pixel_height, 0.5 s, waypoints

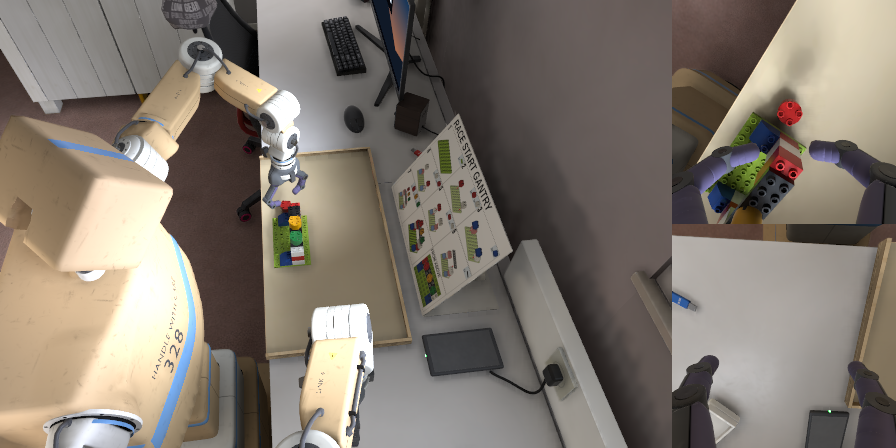R 20 957 301, 0 100 0, -12 0 99, 126, tips 0 -74 146, 0 74 147. L -138 1035 857, -2 100 1, 72 1 69, 44, tips 0 30 130, 0 -30 131. Base. Camera 1110, 0 80 60, 100 1 0

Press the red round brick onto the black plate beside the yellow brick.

R348398153500500500500 L285201039504505503500t500500500i500500499 B500500500
